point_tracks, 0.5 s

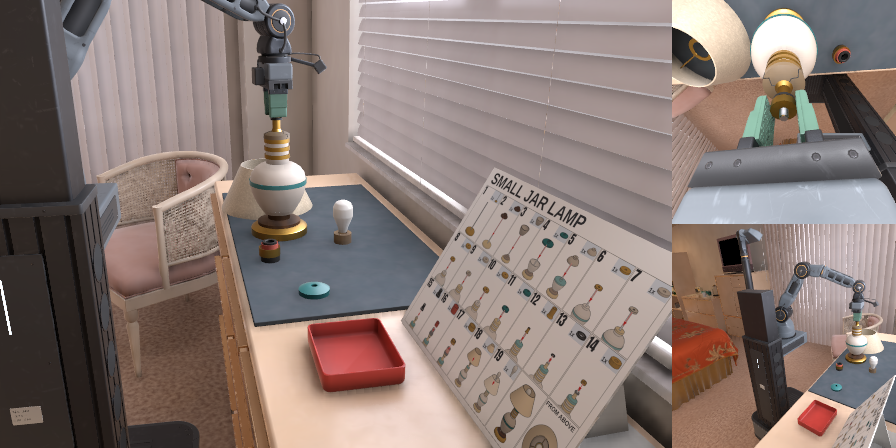R -134 -252 1335, -1 94 33, 35 31 -88, 28. Base. Camera 498, 0 -94 -33
0: (273.3, 53.2, 1.296)
1: (271.9, 107.8, 1.356)
2: (277.6, 110.9, 1.314)
base: (0.000, 0.000, 0.000)

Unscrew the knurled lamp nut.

0: (273.8, 53.2, 1.296)
1: (271.6, 107.6, 1.361)
2: (278.7, 111.3, 1.309)
